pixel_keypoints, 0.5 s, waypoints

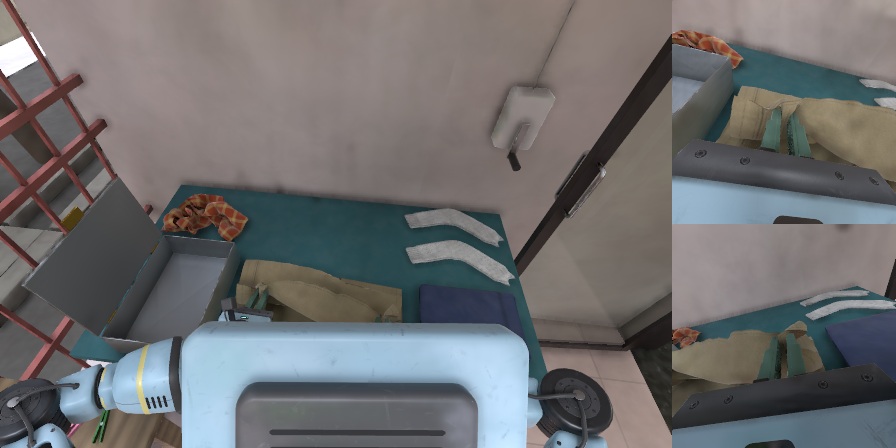R 103 223 737, 13 -59 79, 99 11 -8, 9. L -190 181 839, 14 -45 88, 99 12 -9, 11. Base. Camera 1569, 2 -68 -74

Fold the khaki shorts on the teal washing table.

R544725498541646498551648498 L407656499428605500420604499 B500500500
